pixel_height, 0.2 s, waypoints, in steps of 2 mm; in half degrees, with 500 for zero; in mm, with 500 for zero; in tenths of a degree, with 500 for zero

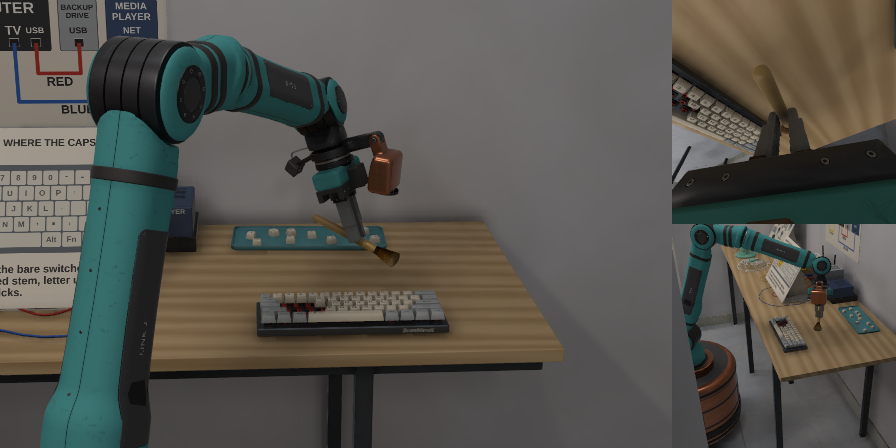R 42 629 1782, 30 95 -12, 34 1 94, 13. Base. Camera 1486, 0 33 95, 100 -1 0

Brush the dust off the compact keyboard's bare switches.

R369240413495465468494 B500500500
